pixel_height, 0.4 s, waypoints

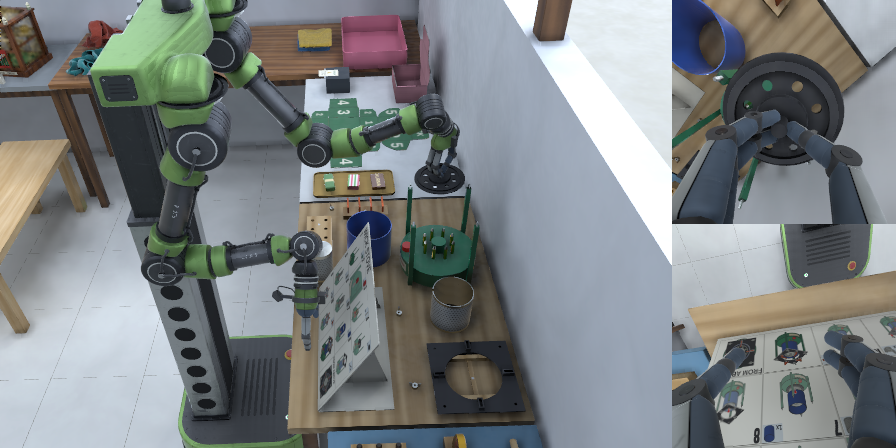R -111 1188 979, 0 100 0, 6 0 100, 87, tips 0 -53 146, 12 52 147, -12 52 147. L 278 1045 1456, -2 100 -1, 78 2 63, 5, tips 0 10 144, 12 -13 146, -12 -13 146. Base. Camera 1327, -2 65 76, 100 4 0

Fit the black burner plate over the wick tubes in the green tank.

R308327139500500500501t500500500i500501500m500501500 L445189283501499497495t500479488i500521490m500518492 B501500500
